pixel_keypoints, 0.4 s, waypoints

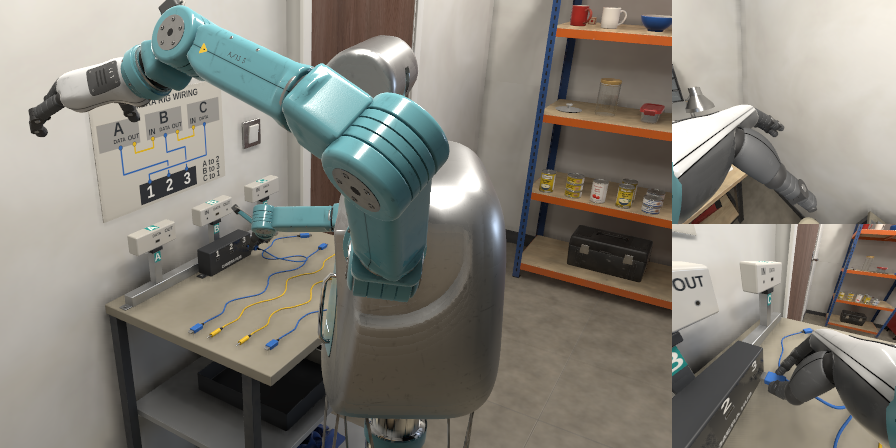R -240 64 1879, -50 62 61, 55 -32 77, 4, tips 17 33 124, 17 59 125, 6 45 62. L -331 -141 844, -37 31 88, 89 -15 43, 96, tips 15 12 123, 21 -106 124, 4 -106 125. Base. Camera 860, 2 -92 -39

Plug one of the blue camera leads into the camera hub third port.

R436493501417531503420529499t501515495i500485494m500500500 L256272500
